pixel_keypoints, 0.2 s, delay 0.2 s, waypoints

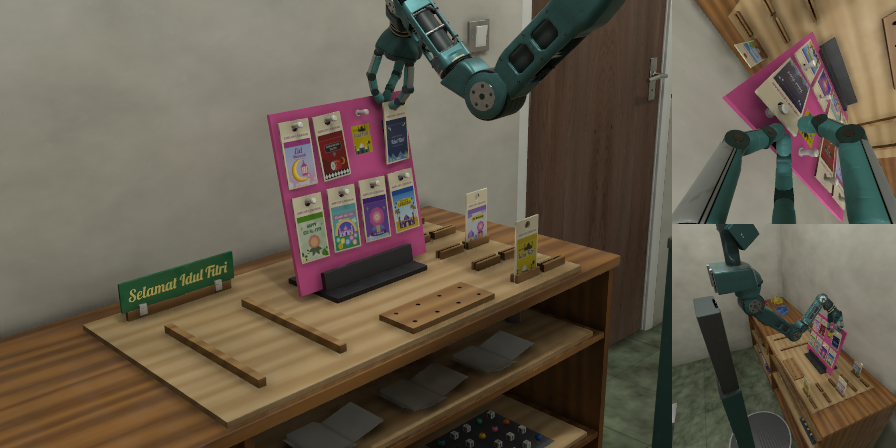R 103 -268 1787, -24 84 49, -37 39 -84, 13, tips 0 -9 153, 24 14 152, -8 4 153. Base. Camera 676, -4 -95 -30

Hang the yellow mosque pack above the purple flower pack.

R570225492555300492550305496t500501500i500500500m501500499 B500500500
